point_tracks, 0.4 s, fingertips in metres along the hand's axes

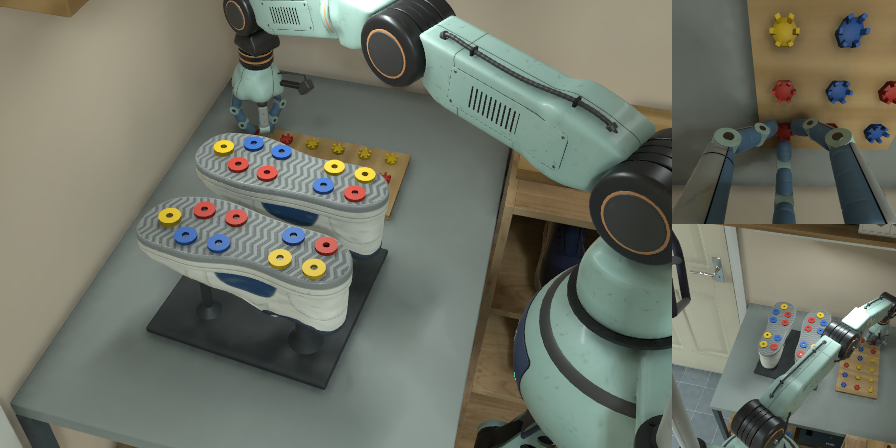R -140 -175 1425, -2 71 71, -72 48 -50, 18, tips 0 -17 147, 15 9 147, -15 9 147. Base. Camera 895, 1 -72 -70
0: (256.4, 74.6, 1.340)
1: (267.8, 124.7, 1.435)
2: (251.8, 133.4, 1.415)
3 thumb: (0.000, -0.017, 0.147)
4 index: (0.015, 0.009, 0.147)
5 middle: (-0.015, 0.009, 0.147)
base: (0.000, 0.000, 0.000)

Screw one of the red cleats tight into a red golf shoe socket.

0: (256.1, 71.7, 1.336)
1: (264.3, 123.8, 1.427)
2: (255.0, 128.9, 1.415)
3 thumb: (0.000, -0.011, 0.145)
4 index: (0.012, 0.007, 0.145)
5 middle: (-0.009, 0.006, 0.144)
